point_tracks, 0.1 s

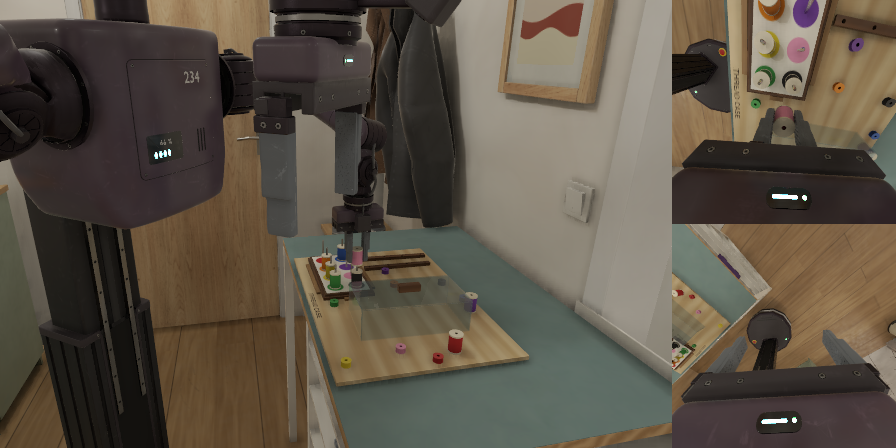R -14 -22 383, -1 94 34, -40 31 -87, 110. L 49 75 1096, -1 94 33, 96 -9 27, 26. Base. Camera 559, 1 -94 -34
0: (317.3, 39.8, 0.343)
1: (347.1, 178.6, 0.440)
2: (277.9, 220.0, 0.327)
10: (357.0, 206.2, 1.056)
11: (365.0, 253.9, 1.102)
12: (346.4, 256.0, 1.090)
base: (0.000, 0.000, 0.000)

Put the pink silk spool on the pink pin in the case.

0: (317.2, 39.9, 0.343)
1: (347.2, 178.7, 0.440)
2: (278.0, 220.1, 0.327)
10: (354.2, 199.8, 1.103)
11: (356.9, 246.3, 1.146)
12: (349.2, 247.1, 1.141)
